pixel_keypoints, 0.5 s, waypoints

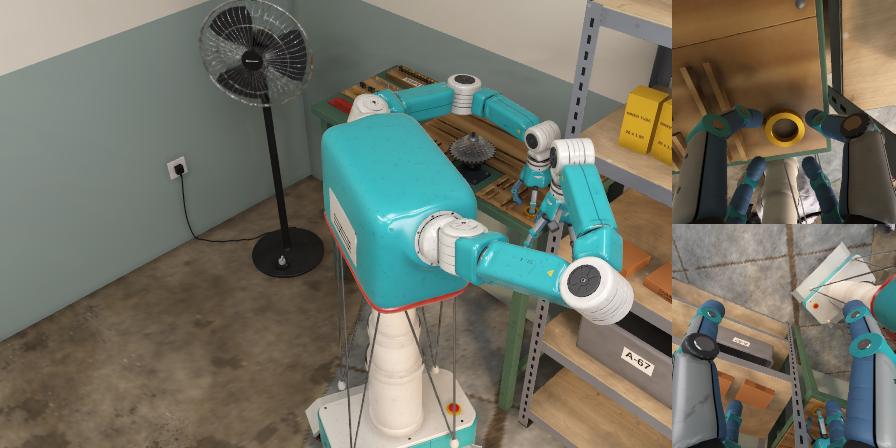R 462 35 1479, 6 77 64, -31 -59 74, 126, tips 0 -73 123, 72 0 123, 0 72 123, -72 0 123. L 538 -59 1929, 7 76 64, 96 13 -25, 55, tips 0 34 123, 34 0 123, 0 -34 123, -34 0 123. Base. Camera 1263, -7 -77 -64

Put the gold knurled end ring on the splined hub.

R726456500737556500700493500i500500500r500500500 L698426510705481510681476509i501500500m500500500r499500500 B500500500
